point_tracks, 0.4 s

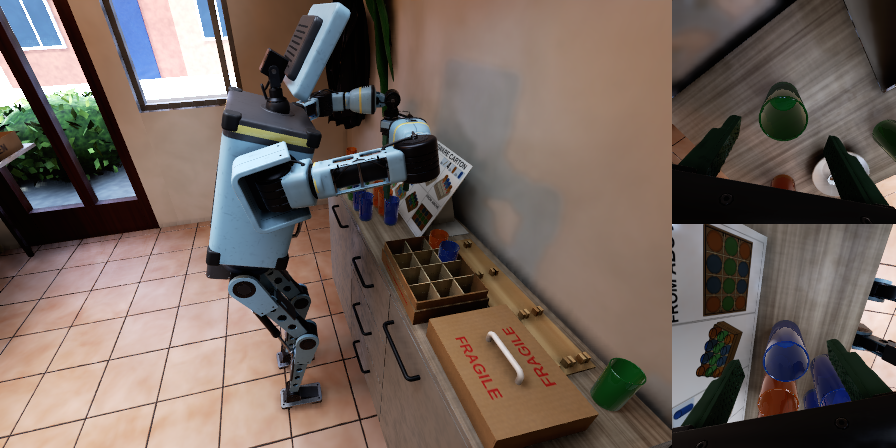R 214 -115 1142, 3 83 56, -82 34 -46, 82. L 252 -374 1528, 3 83 55, -56 47 -68, 82. Base. Camera 689, -3 -83 -56
0: (398.1, 158.4, 1.075)
1: (406.0, 186.2, 1.165)
2: (384.7, 194.8, 1.118)
10: (390.0, 118.1, 1.462)
11: (383.4, 147.2, 1.493)
12: (393.2, 140.6, 1.562)
base: (0.000, 0.000, 0.000)

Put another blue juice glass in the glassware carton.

0: (394.6, 155.9, 1.089)
1: (403.0, 183.6, 1.179)
2: (381.1, 191.7, 1.134)
10: (390.1, 117.9, 1.461)
11: (383.6, 147.1, 1.493)
12: (393.4, 140.4, 1.562)
